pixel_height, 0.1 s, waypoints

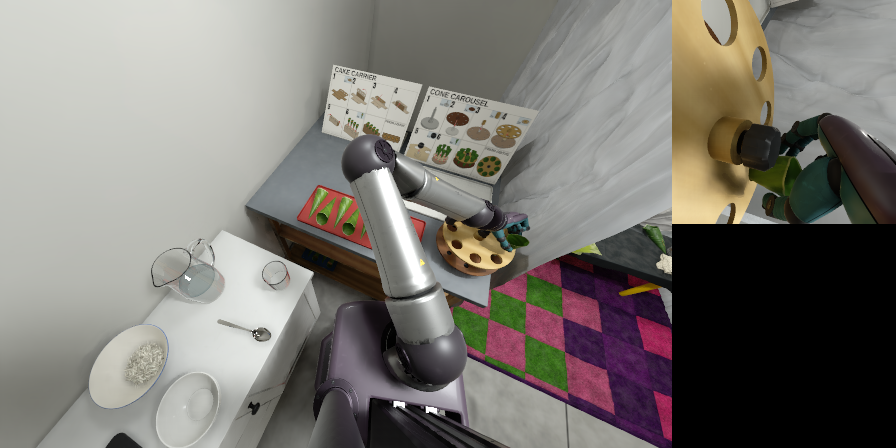R 547 618 323, 59 64 -49, 64 -1 77, 45, tips 15 16 124, 24 76 125, 7 77 125, -10 42 57, -22 41 51. Base. Head 8 58. Camera 760, 0 85 53, 100 0 0

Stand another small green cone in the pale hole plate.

R512240143500500500511t500496500i500506500m500505500r500498508l501497505 B500501500 E497499
